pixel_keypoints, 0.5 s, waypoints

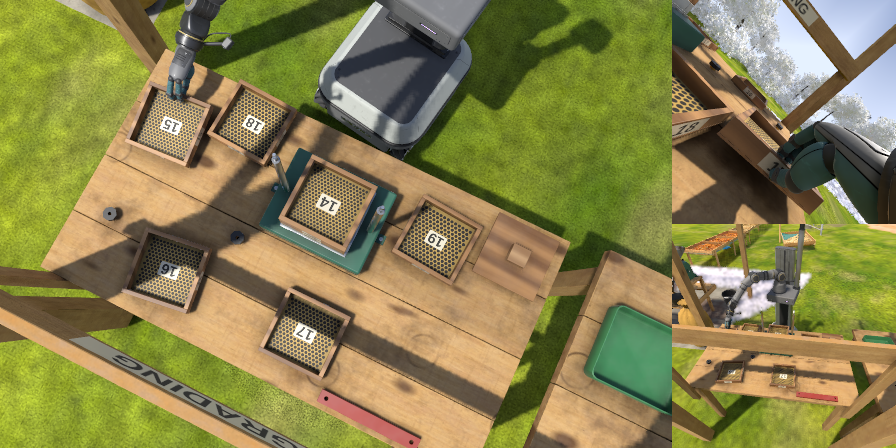R -373 -314 1284, -23 54 81, -40 71 -58, 8, tips 12 31 104, 19 50 105, 4 52 106. Base. Camera 1276, 1 -15 -99

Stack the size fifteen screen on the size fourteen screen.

R344210402343280401338285401t503513496i499489496m500495498 B500500500
